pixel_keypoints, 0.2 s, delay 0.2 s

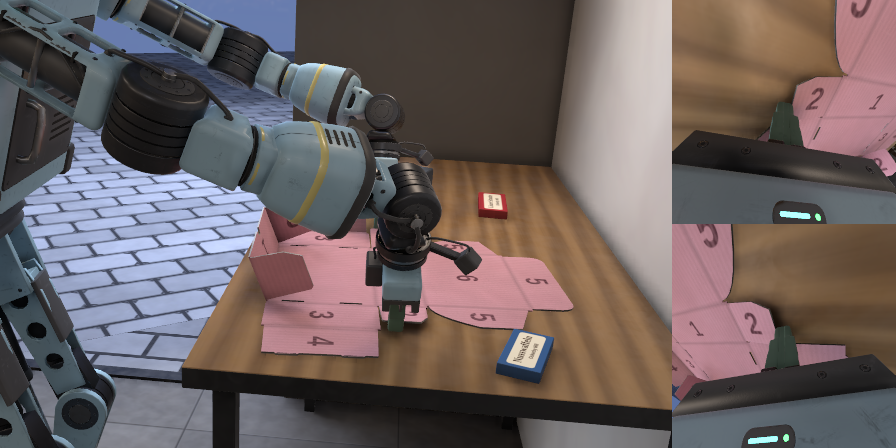R 82 133 1061, -2 77 63, -4 63 -77, 0. L 82 1 1461, -5 100 -2, 1 -2 -100, 0. Base. Camera 480, 5 -95 -32

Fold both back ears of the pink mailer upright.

R566500503559590505559606505 L546380483544475478544476482 B500500500
